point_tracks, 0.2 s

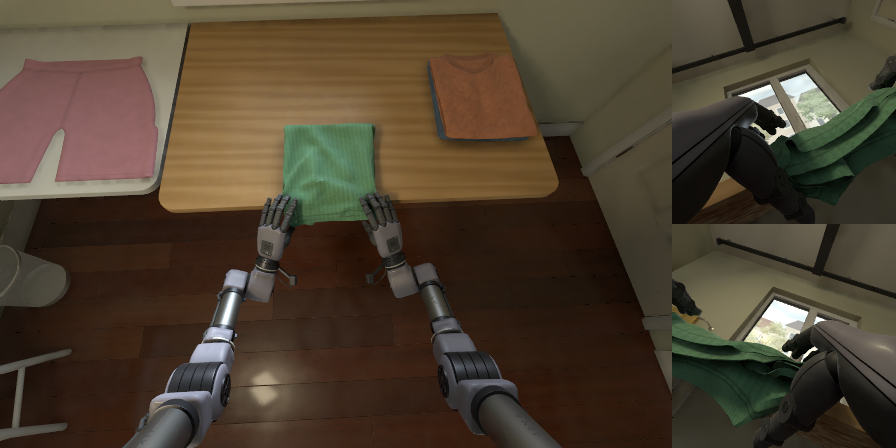R 84 -33 832, -43 -74 52, -6 -55 -83, 96, tips 15 -12 123, 26 106 124, 5 106 125, -16 106 122, -39 101 104. L -123 -29 829, 35 -77 53, -4 55 83, 96, tips 15 12 123, 26 -105 124, 5 -106 126, -16 -106 122, -40 -102 103. Base. Camera 749, 0 -36 -93
0: (386.7, 244.4, 0.770)
1: (364.2, 222.6, 0.881)
2: (365.3, 198.6, 0.784)
3: (0.015, -0.012, 0.123)
4: (0.026, 0.106, 0.124)
5: (0.005, 0.106, 0.125)
6: (-0.016, 0.106, 0.122)
7: (-0.039, 0.101, 0.104)
10: (271.5, 247.7, 0.765)
11: (293.0, 224.1, 0.877)
12: (289.6, 200.1, 0.780)
13: (0.015, 0.012, 0.123)
14: (0.026, -0.105, 0.124)
15: (0.005, -0.106, 0.126)
16: (-0.016, -0.106, 0.122)
17: (-0.040, -0.102, 0.103)
base: (0.000, 0.000, 0.000)

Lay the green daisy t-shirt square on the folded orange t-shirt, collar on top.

0: (386.5, 242.3, 0.773)
1: (364.1, 220.9, 0.883)
2: (365.1, 196.7, 0.787)
4: (0.026, 0.106, 0.125)
7: (-0.040, 0.102, 0.104)
10: (271.7, 245.6, 0.767)
11: (293.2, 222.4, 0.879)
12: (289.7, 198.2, 0.782)
14: (0.026, -0.105, 0.125)
17: (-0.040, -0.102, 0.104)
